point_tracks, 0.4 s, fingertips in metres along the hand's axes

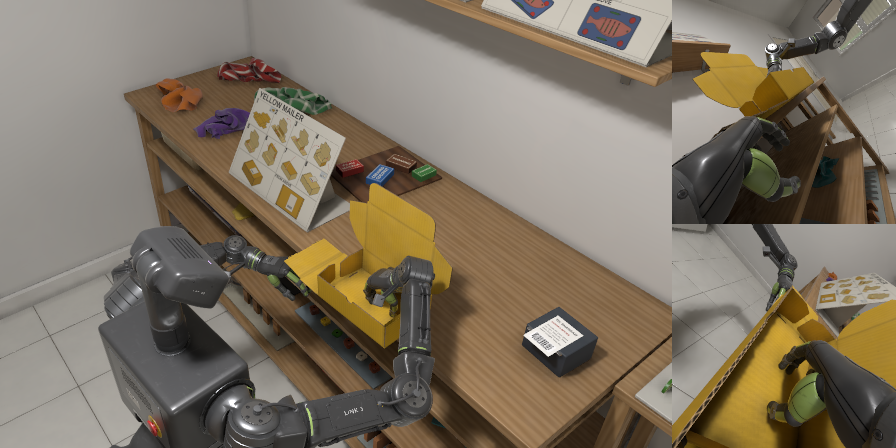R 119 206 1635, 10 71 69, -67 -47 58, 50, tips 15 14 124, 24 79 125, 7 79 125, -10 40 66, -22 39 60. L -105 195 1802, 60 76 24, -68 34 65, 48, tips 15 -16 125, 24 -78 125, 6 -78 126, -10 -40 66, -22 -39 59. Base. Camera 2022, 0 -79 -61
0: (379.2, 273.0, 1.552)
1: (391.8, 311.8, 1.614)
2: (372.2, 296.8, 1.655)
3 thumb: (0.015, 0.014, 0.124)
4 index: (0.024, 0.079, 0.125)
5 middle: (0.007, 0.079, 0.125)
6 ring: (-0.010, 0.040, 0.066)
7 little: (-0.022, 0.039, 0.060)
10: (270.6, 260.6, 1.774)
11: (289.8, 295.9, 1.824)
12: (305.4, 289.4, 1.780)
13 thumb: (0.015, -0.016, 0.125)
14 index: (0.024, -0.078, 0.125)
15 middle: (0.006, -0.078, 0.126)
16 ring: (-0.010, -0.040, 0.066)
17 little: (-0.022, -0.039, 0.059)
base: (0.000, 0.000, 0.000)

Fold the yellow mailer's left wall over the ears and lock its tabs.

0: (378.5, 275.7, 1.559)
1: (392.1, 314.9, 1.619)
2: (371.7, 299.7, 1.662)
3 thumb: (0.016, 0.015, 0.124)
4 index: (0.025, 0.088, 0.126)
6 ring: (-0.010, 0.040, 0.065)
10: (278.0, 259.9, 1.742)
11: (295.6, 296.4, 1.798)
12: (315.4, 288.2, 1.744)
13 thumb: (0.015, -0.006, 0.125)
14 index: (0.024, -0.087, 0.125)
15 middle: (0.006, -0.089, 0.125)
17 little: (-0.021, -0.039, 0.059)
